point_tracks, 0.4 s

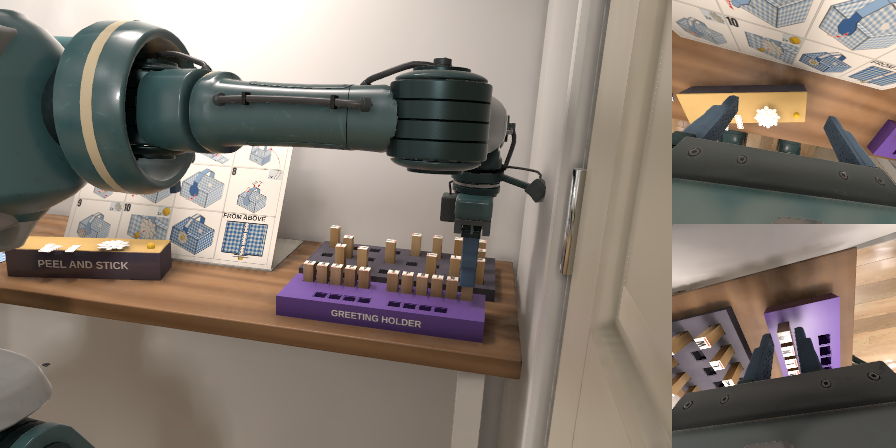R 189 71 851, -3 96 27, -25 25 -94, 28. L -327 -69 1005, -3 97 25, 97 9 -22, 110. Base. Camera 353, 3 -97 -26
0: (474.7, 190.6, 0.819)
1: (467.9, 267.2, 0.873)
2: (466.6, 278.3, 0.828)
10: (137.7, 109.8, 0.975)
11: (176.7, 184.7, 0.991)
12: (107.4, 179.2, 1.019)
base: (0.000, 0.000, 0.000)

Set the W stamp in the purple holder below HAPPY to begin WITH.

0: (483.6, 169.8, 0.870)
1: (476.6, 243.3, 0.925)
2: (475.8, 252.7, 0.879)
10: (137.6, 110.0, 0.975)
11: (176.6, 184.8, 0.991)
12: (107.3, 179.4, 1.019)
